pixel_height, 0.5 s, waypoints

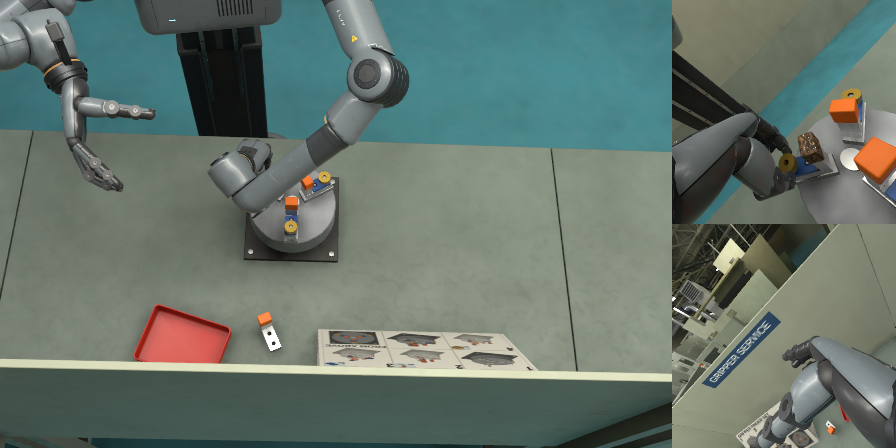R -266 1013 556, 91 22 -34, -39 28 -88, 96, tips 17 -13 122, 29 106 123, 6 107 125, -18 107 121. L -99 1492 762, 1 100 0, -24 1 -97, 10, tips 15 -28 123, 25 -65 124, 6 -43 70, -13 -40 62. Camera 1641, 4 92 40, 100 -5 0

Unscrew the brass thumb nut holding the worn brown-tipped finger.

R129147628500500500500 L259173149499435501490t505486497i499513496m500500495r500499496
